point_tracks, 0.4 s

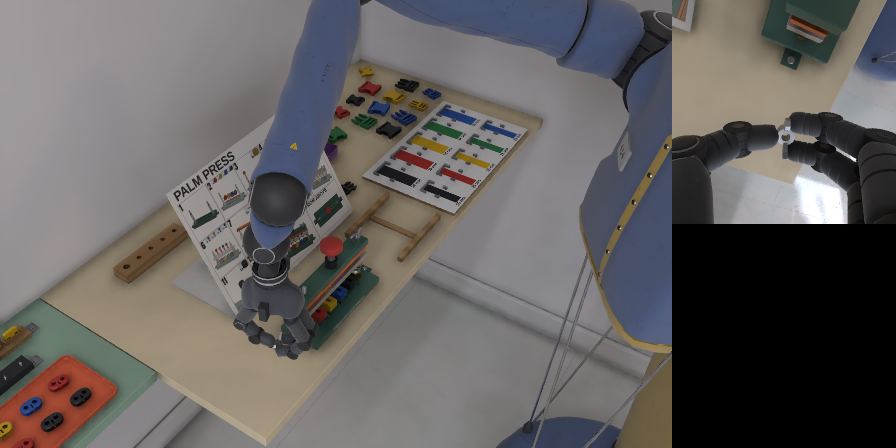R -107 225 1388, 2 75 66, 96 18 -23, 7, tips 0 -17 158, 15 13 160, -15 12 160. Camera 1156, 0 -76 -65
0: (272.1, 300.4, 1.309)
1: (270.0, 343.3, 1.391)
2: (283.7, 346.4, 1.385)
3: (0.000, -0.017, 0.158)
4: (0.015, 0.013, 0.160)
5: (-0.015, 0.012, 0.160)

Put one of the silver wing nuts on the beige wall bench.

0: (254.5, 334.0, 1.329)
1: (254.8, 374.5, 1.411)
2: (264.2, 378.0, 1.405)
3: (0.000, -0.014, 0.157)
4: (0.015, 0.011, 0.159)
5: (-0.015, 0.010, 0.159)
